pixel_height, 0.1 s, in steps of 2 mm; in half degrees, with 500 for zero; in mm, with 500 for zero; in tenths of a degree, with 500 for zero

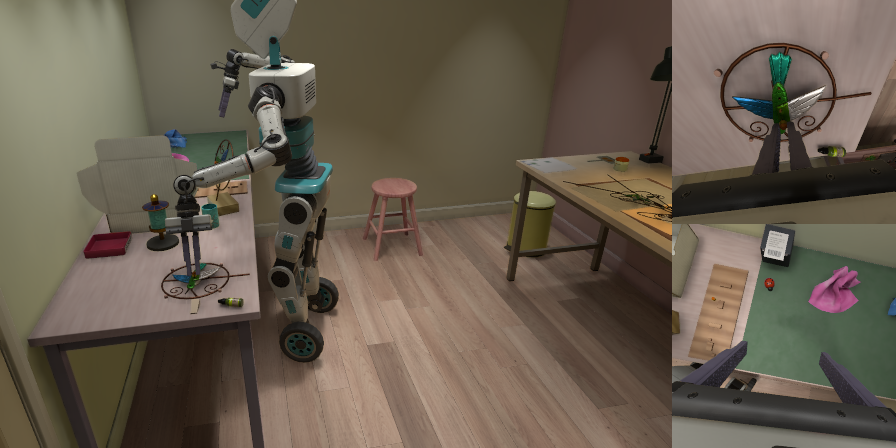R -554 507 2306, -33 94 -8, -24 0 97, 128. L -442 752 1246, 8 90 -42, 98 -1 18, 13. Base. Camera 1579, -1 43 90, 100 2 0

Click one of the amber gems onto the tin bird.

L193273408500500500487 B500500500
